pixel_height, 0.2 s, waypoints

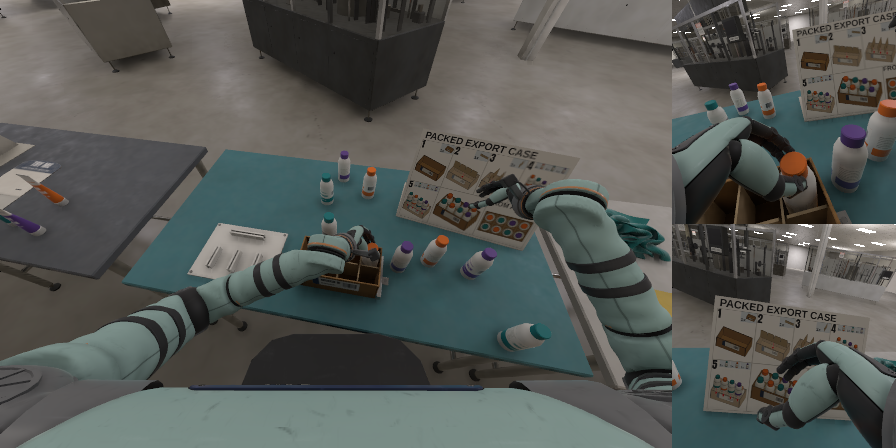R 351 409 378, -43 82 38, 67 0 75, 45, tips 13 11 105, 20 68 105, 6 68 105. L 91 518 303, 57 82 -1, -1 0 -100, 25, tips 13 -18 105, 20 -56 105, 6 -55 105. Base. Head 0 53. Camera 650, 0 81 59, 100 0 0

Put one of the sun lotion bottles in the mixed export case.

R477198242500500500499t500500500i500499500m500499500 L369248130500500500498t499500500i500499500m500499500 B500500500
